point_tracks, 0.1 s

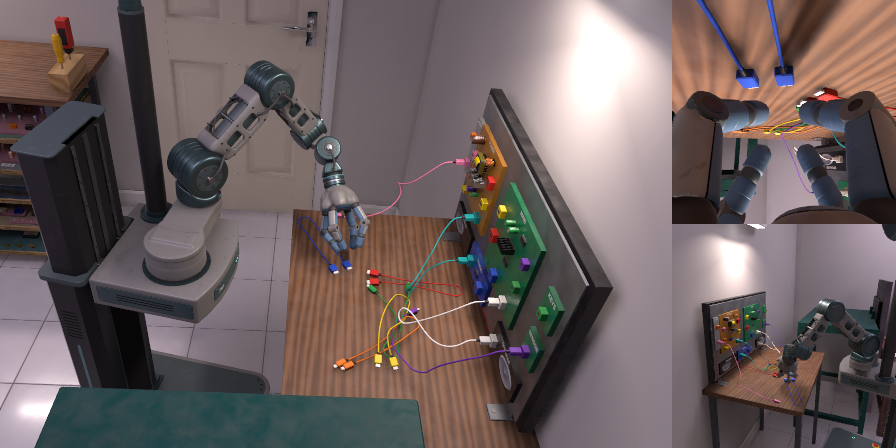R 31 54 1528, 21 97 -9, 87 -23 -43, 45, tips 0 -32 157, 32 0 157, 0 32 157, -32 0 157. Base. Camera 1068, 9 -78 -62
0: (337.3, 199.9, 1.539)
1: (336.1, 245.5, 1.542)
2: (357.4, 240.3, 1.514)
3: (0.000, -0.032, 0.157)
4: (0.032, 0.000, 0.157)
5: (0.000, 0.032, 0.157)
6: (-0.032, 0.000, 0.157)
base: (0.000, 0.000, 0.000)

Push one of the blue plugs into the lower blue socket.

0: (337.8, 203.4, 1.542)
1: (336.5, 248.9, 1.546)
2: (357.9, 243.7, 1.517)
base: (0.000, 0.000, -0.001)
